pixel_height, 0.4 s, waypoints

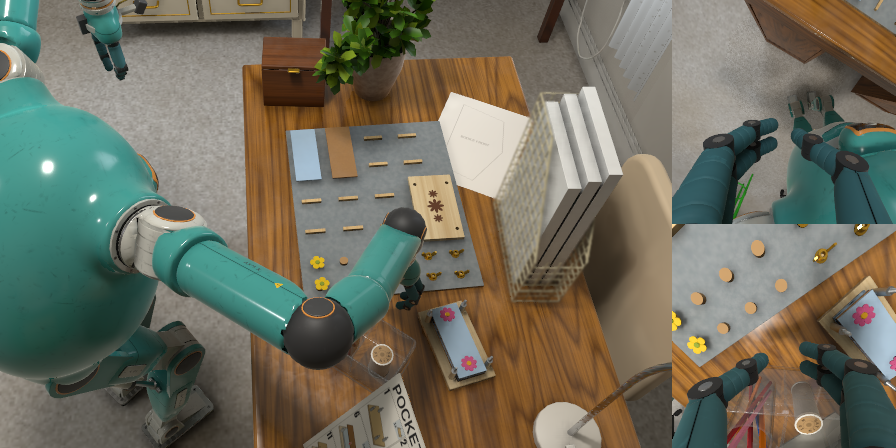R 163 1181 608, 2 100 0, 91 -2 -40, 33, tips 0 -26 146, 12 25 147, -12 25 146. L -372 951 960, -1 100 0, 51 0 -86, 14, tips 0 16 146, 12 -14 147, -12 -14 147. Base. Camera 1271, 4 84 54, 100 -5 0

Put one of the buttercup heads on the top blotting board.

R342262088500445501501t500500500i500500500m500500500 L116066321500500500501t500501500i500499500m500499500 B500500500
